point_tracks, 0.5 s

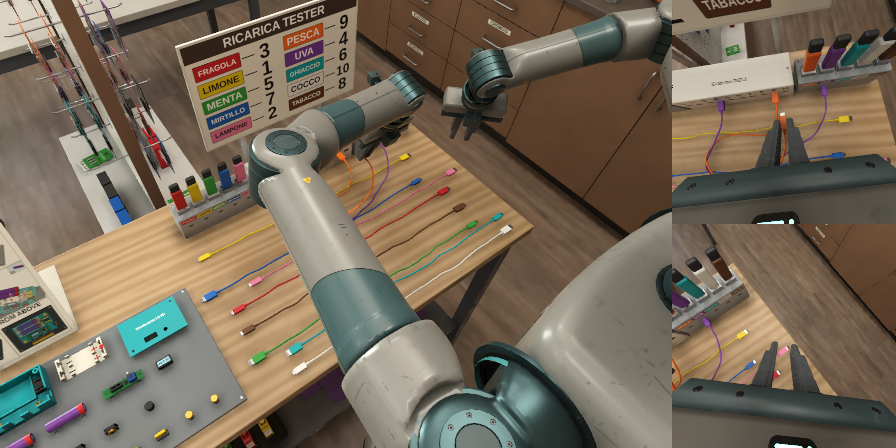R 305 -222 1087, 7 24 97, 98 15 -10, 24. L 68 -176 1096, -23 29 93, 82 -46 35, 11. Base. Camera 876, 1 -60 -80
0: (470.6, 108.5, 0.971)
1: (450.3, 131.2, 1.089)
2: (468.3, 133.5, 1.085)
10: (378.1, 128.3, 0.984)
11: (367.4, 149.5, 1.101)
12: (357.4, 154.5, 1.091)
base: (0.000, 0.000, 0.000)

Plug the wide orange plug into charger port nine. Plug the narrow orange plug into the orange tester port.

0: (472.7, 108.2, 0.975)
1: (452.1, 131.0, 1.093)
2: (470.0, 133.4, 1.089)
10: (380.7, 127.6, 0.987)
11: (367.7, 149.7, 1.102)
12: (361.3, 152.9, 1.095)
base: (-0.001, -0.040, -0.001)
